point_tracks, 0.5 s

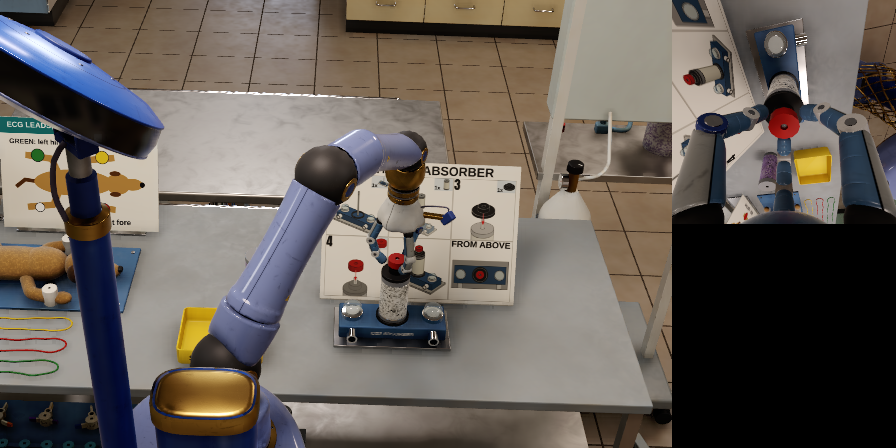R 122 69 1948, -3 81 59, -65 43 -63, 41, tips 0 -29 146, 25 15 146, -25 14 146. Base. Camera 1391, 3 -81 -59
0: (400.9, 208.4, 1.878)
1: (405.9, 251.2, 1.968)
2: (386.9, 265.1, 1.929)
3: (0.000, -0.029, 0.146)
4: (0.025, 0.015, 0.146)
5: (-0.025, 0.014, 0.146)
base: (0.000, 0.000, 0.000)

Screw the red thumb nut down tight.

0: (400.5, 208.1, 1.878)
1: (402.9, 252.1, 1.964)
2: (389.4, 263.3, 1.933)
3: (0.000, -0.020, 0.146)
4: (0.017, 0.010, 0.146)
5: (-0.017, 0.009, 0.146)
